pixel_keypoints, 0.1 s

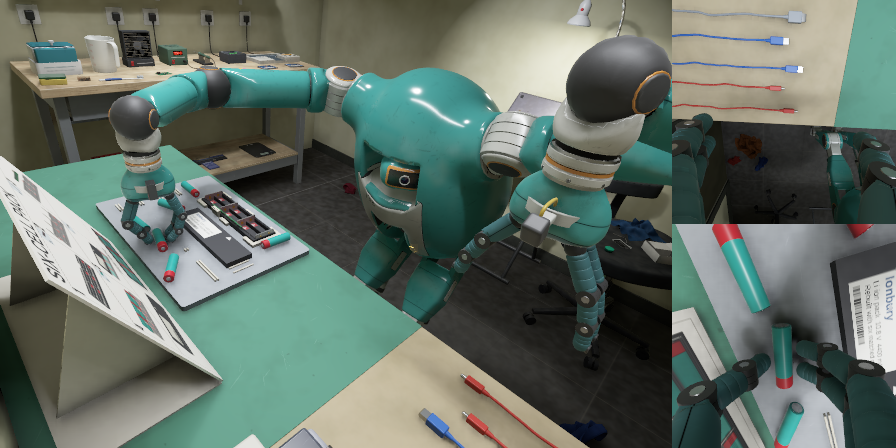R -349 20 794, -6 84 54, 86 -23 46, 23, tips 0 -21 145, 12 19 147, -12 19 147. L 210 80 458, -10 85 52, -69 -44 57, 126, tips 0 75 145, 12 -74 147, -12 -74 147. Base. Camera 1324, 10 -85 -52

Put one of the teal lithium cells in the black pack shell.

R312436503315520505333513500t500504500i500495500m500495500
